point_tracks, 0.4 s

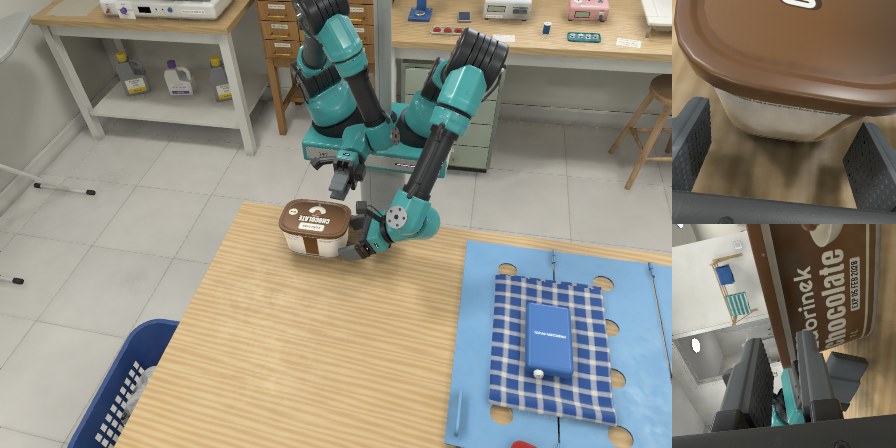R 4 -84 1376, -33 78 -53, 12 59 80, 20. L 36 36 1337, -82 22 53, 24 -70 67, 94. Camera 1015, -7 -70 -71
0: (351.4, 157.0, 1.440)
1: (335.8, 185.4, 1.360)
2: (337.6, 195.4, 1.393)
10: (391.7, 227.0, 1.273)
11: (354.6, 221.4, 1.375)
12: (344.3, 254.4, 1.299)

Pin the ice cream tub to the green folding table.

0: (354.7, 164.2, 1.417)
1: (339.0, 193.5, 1.337)
2: (340.8, 203.5, 1.370)
10: (386.8, 227.2, 1.278)
11: (349.8, 223.2, 1.376)
12: (340.3, 252.9, 1.308)
